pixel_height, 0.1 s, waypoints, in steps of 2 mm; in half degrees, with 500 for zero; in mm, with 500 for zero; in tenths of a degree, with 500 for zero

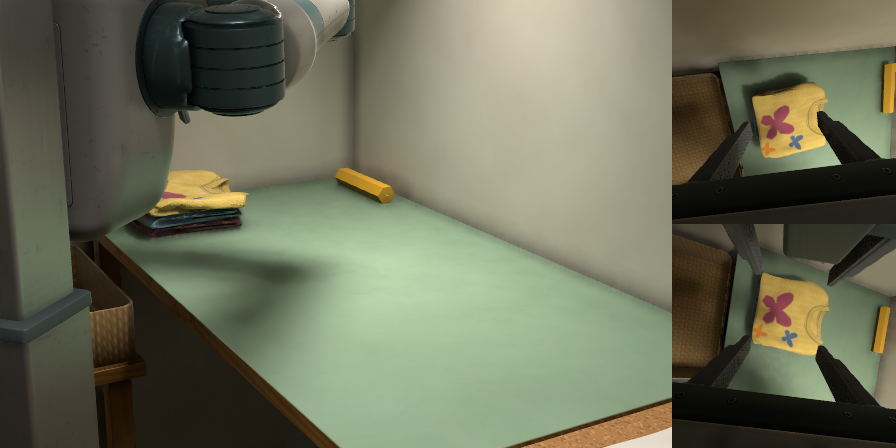R -312 352 1737, 15 91 38, 82 -33 46, 100. L -369 352 1840, 27 94 21, 82 -34 46, 100. Base. Camera 1332, 0 29 96, 100 0 0

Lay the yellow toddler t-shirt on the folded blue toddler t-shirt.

R161117499496500506500 L139106499497500505500 B500500500
